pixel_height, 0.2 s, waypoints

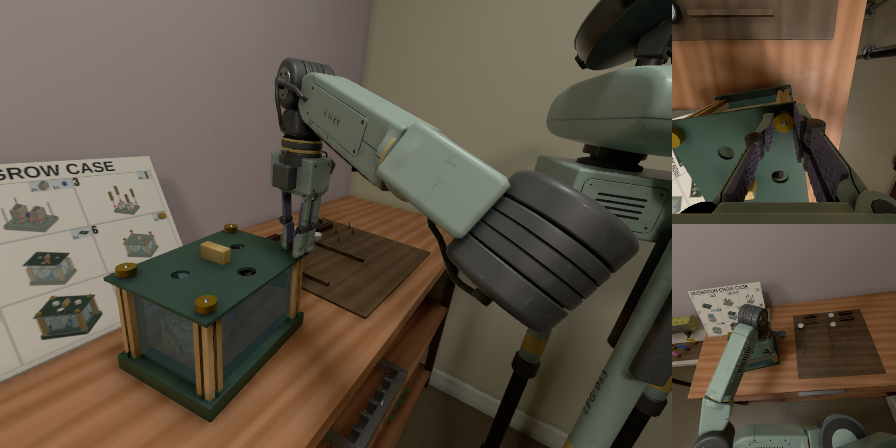R -47 218 496, 0 100 0, 83 0 -56, 22. Base. Camera 395, 4 34 94, 99 -11 0

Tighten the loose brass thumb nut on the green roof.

R295240177500498500488 B500500500
